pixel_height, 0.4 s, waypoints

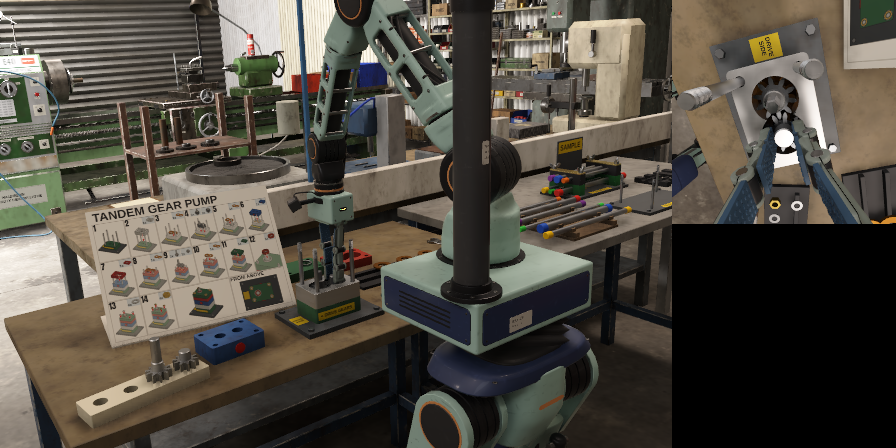R -32 506 1388, 0 100 0, -59 0 81, 21. Base. Camera 608, -1 27 96, 100 5 0

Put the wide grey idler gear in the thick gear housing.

R333271102500500500511 B500500500
